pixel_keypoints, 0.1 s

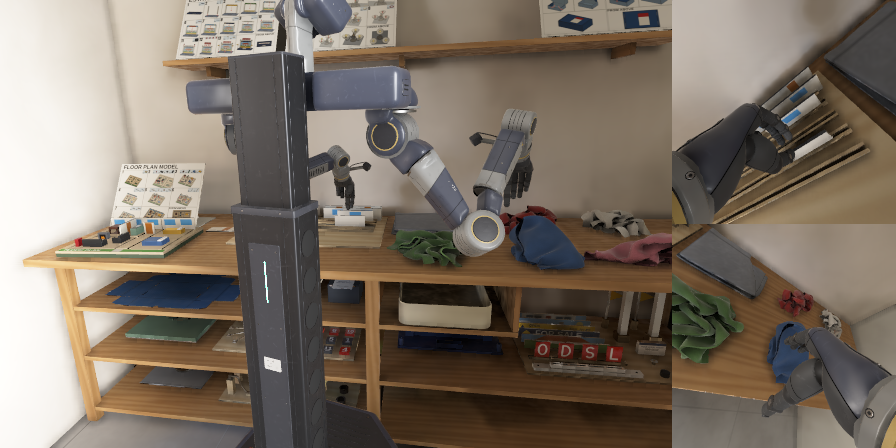R 481 -72 1175, 3 96 26, 42 -25 87, 96, tips 15 -12 123, 21 106 124, 4 106 125, -13 107 122, -28 104 102. L 51 -74 1687, 3 96 27, -20 26 -94, 13, tips 15 -33 124, 23 -61 125, 6 -61 125, -10 -40 66, -21 -39 59. Base. Camera 477, -3 -96 -26

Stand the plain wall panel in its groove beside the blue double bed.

R673396500668467500671454500 L511431502511477499513473505t500501501i500500500m500500500r500500500l500500500 B500500500
